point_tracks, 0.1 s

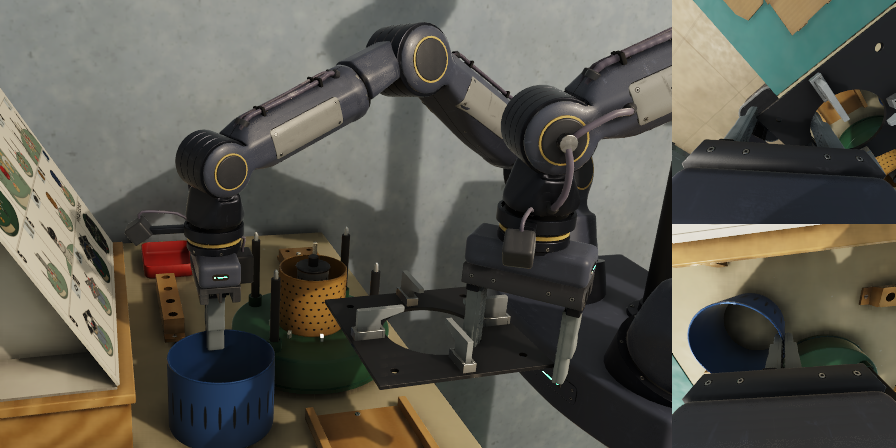R -150 141 947, -5 94 35, -27 -35 90, 2. L 174 127 738, -4 94 35, -88 -20 42, 75. Base. Camera 546, 5 -94 -35
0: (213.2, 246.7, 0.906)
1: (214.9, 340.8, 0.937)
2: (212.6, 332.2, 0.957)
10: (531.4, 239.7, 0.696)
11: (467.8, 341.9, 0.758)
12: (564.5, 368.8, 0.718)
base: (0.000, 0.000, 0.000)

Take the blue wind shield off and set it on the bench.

0: (213.6, 247.0, 0.906)
1: (216.0, 343.8, 0.931)
2: (212.2, 329.9, 0.964)
10: (532.7, 238.5, 0.695)
11: (472.5, 341.6, 0.755)
12: (559.0, 366.4, 0.720)
